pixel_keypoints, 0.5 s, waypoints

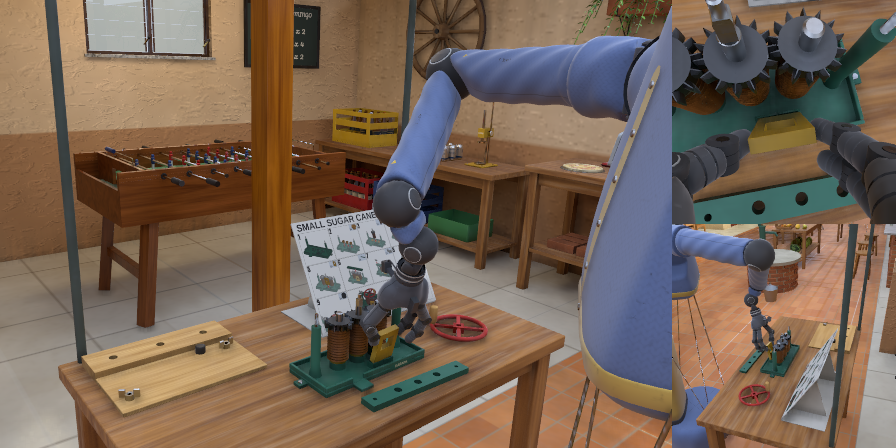R 120 244 1322, -15 77 62, 91 -13 39, 54, tips 0 -39 176, 15 32 182, -15 43 178. Base. Camera 685, 3 -96 -27

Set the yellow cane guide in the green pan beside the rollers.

R559603506538667504561659499t500512497i500482496m500500500 B500500500
